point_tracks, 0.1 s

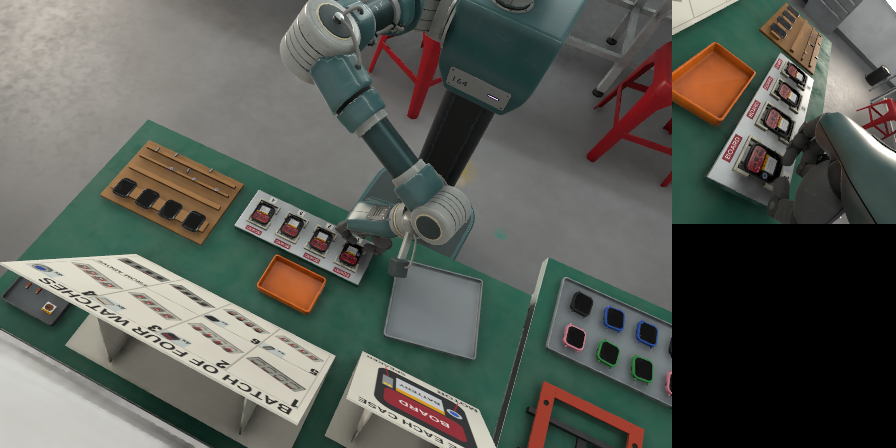R 47 41 893, -8 47 88, -87 -46 17, 5, tips 18 32 106, 19 61 108, 7 44 73, -10 41 64, -21 39 58. Base. Camera 827, 9 -48 -87
0: (368.2, 213.8, 0.787)
1: (365.3, 247.4, 0.890)
2: (353.8, 241.2, 0.895)
3: (0.018, 0.032, 0.106)
4: (0.019, 0.061, 0.108)
5: (0.007, 0.044, 0.073)
6: (-0.010, 0.041, 0.064)
7: (-0.021, 0.039, 0.058)
base: (0.000, 0.000, 0.000)

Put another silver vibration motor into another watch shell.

0: (366.9, 213.5, 0.787)
1: (364.1, 247.0, 0.890)
2: (352.7, 240.9, 0.895)
3: (0.018, 0.033, 0.106)
5: (0.007, 0.044, 0.074)
6: (-0.010, 0.041, 0.066)
7: (-0.021, 0.039, 0.059)
